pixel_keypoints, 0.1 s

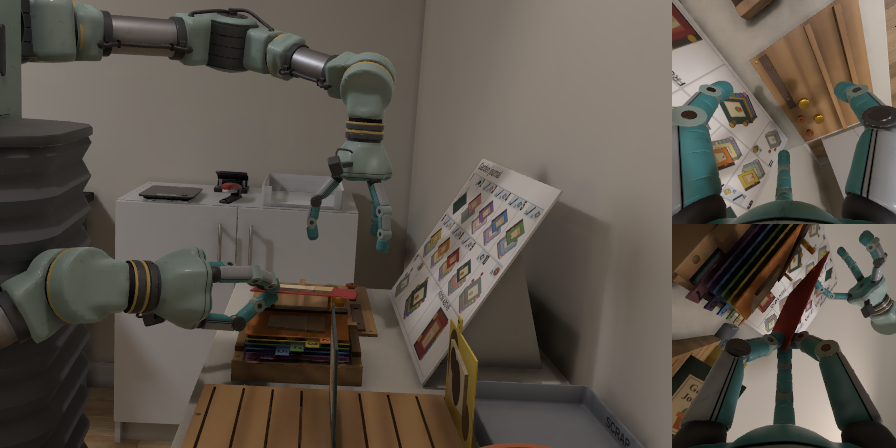R -86 82 907, 82 7 56, 7 -100 1, 0, tips 0 -8 146, 5 4 145, -5 4 145. L 34 16 1159, -7 98 18, -100 -6 -4, 123, tips 0 69 147, 60 -35 147, -60 -35 147. Base. Camera 1168, 6 -98 -18

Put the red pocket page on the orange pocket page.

R342601501428626508430575508t500523485i476485478m524484479 L526413501482521501560529501t500494500i491505500m509506500 B500500500
